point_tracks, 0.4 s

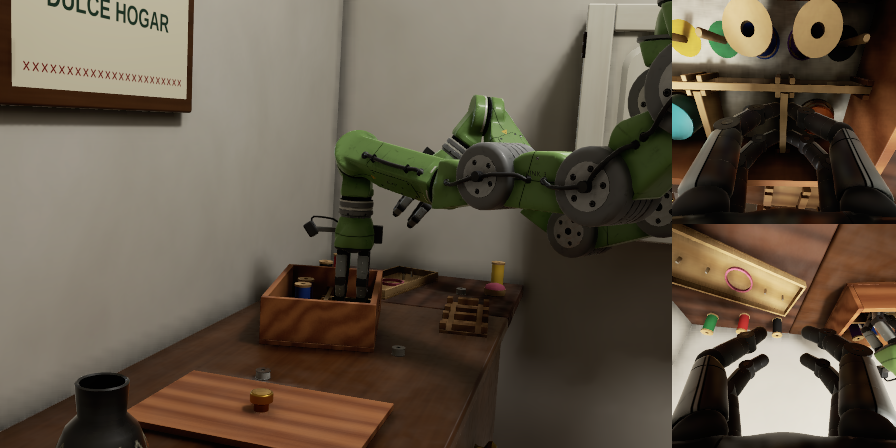R 143 -20 1572, -61 77 17, -10 13 -99, 38, tips 19 -26 147, 18 27 147, -18 27 146, -18 -27 147. L 28 133 1369, -5 99 14, 9 -13 99, 3, tips 18 9 146, 18 -10 146, -18 -10 146, -18 9 146. Base. Camera 359, 5 -99 -14
0: (442.2, 167.1, 1.552)
1: (405.1, 211.5, 1.601)
2: (404.8, 214.9, 1.544)
3: (0.019, -0.026, 0.147)
4: (0.018, 0.027, 0.147)
5: (-0.018, 0.027, 0.146)
6: (-0.018, -0.027, 0.147)
10: (353.9, 231.1, 1.353)
11: (350.9, 296.2, 1.380)
12: (350.0, 299.1, 1.358)
13: (0.018, 0.009, 0.146)
14: (0.018, -0.010, 0.146)
15: (-0.018, -0.010, 0.146)
16: (-0.018, 0.009, 0.146)
base: (0.000, 0.000, 0.000)

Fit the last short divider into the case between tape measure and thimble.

3: (0.019, -0.027, 0.147)
10: (354.0, 231.1, 1.353)
11: (351.1, 295.8, 1.383)
12: (349.9, 299.5, 1.355)
13: (0.018, 0.012, 0.146)
14: (0.018, -0.013, 0.146)
15: (-0.018, -0.014, 0.146)
16: (-0.018, 0.012, 0.147)
